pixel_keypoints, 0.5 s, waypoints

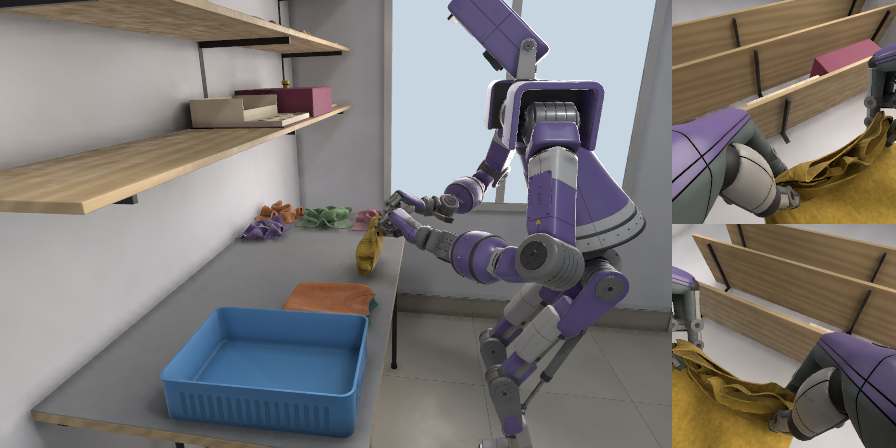R 153 -27 1364, -84 54 -6, -48 -79 -39, 0, tips 15 38 125, 16 55 126, 6 45 63, -10 44 55. L 125 16 1238, -68 29 68, 39 92 0, 0, tips 15 -37 125, 17 -54 127, 6 -45 63, -10 -43 56. Base. Camera 569, -3 -95 -32

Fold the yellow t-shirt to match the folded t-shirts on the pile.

R564441499t503524491i505475489m500500500r500500500 L560471498529496499526486499t502475490i504524489m500500500r500500500 B500500500
